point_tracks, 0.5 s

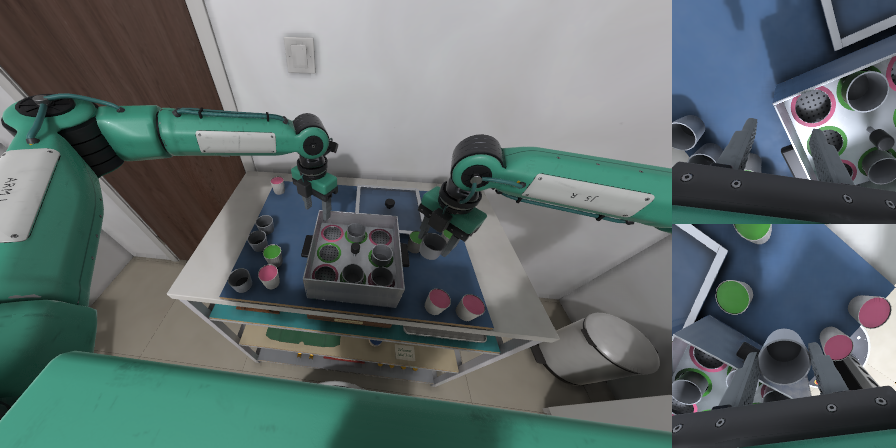R 228 42 518, 0 67 74, 62 58 -53, 53. L -51 -39 614, 1 67 74, 77 46 -44, 58. Base. Camera 567, 0 -67 -74
0: (453.7, 202.5, 0.430)
1: (420.7, 231.6, 0.538)
2: (447.5, 251.2, 0.499)
10: (312.4, 171.6, 0.525)
11: (327.0, 215.0, 0.596)
12: (306.2, 202.6, 0.631)
base: (0.000, 0.000, 0.000)

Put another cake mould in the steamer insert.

0: (417.7, 177.8, 0.454)
1: (393.2, 210.9, 0.561)
2: (415.7, 227.3, 0.524)
10: (267.1, 166.9, 0.547)
11: (286.0, 211.0, 0.614)
12: (268.7, 196.1, 0.657)
